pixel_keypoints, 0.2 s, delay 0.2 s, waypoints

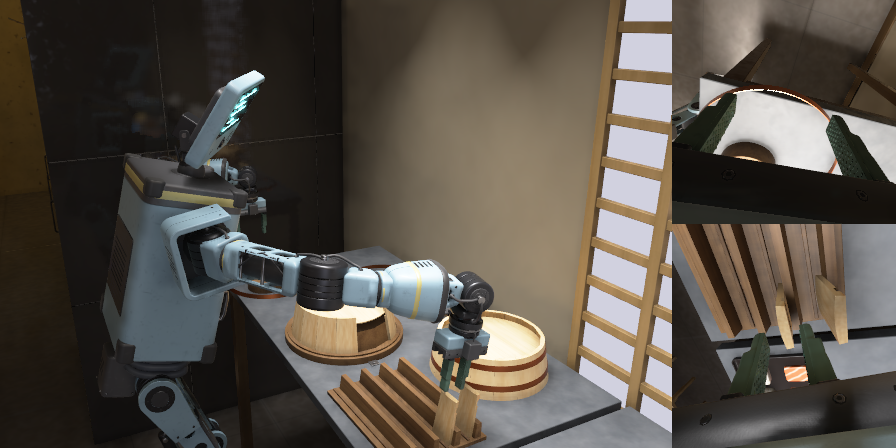R 247 338 1314, -15 96 24, 88 1 48, 31. L -312 29 2283, 2 95 30, 89 -16 44, 88. Base. Camera 884, -1 -95 -32

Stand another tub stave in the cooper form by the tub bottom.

R623671504 L413463500 B499500500
